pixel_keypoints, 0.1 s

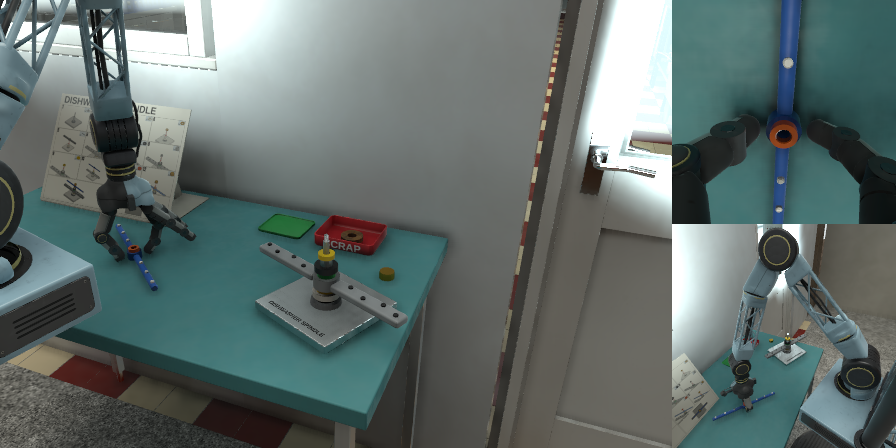R -460 55 1315, -1 89 45, 85 -23 47, 42, tips 0 -34 176, 30 124 157, 0 31 178, -30 125 157. Camera 669, 1 -89 -45

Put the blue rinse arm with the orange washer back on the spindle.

R290463500287538502310530499t500506499i500499501m500496500r500500500
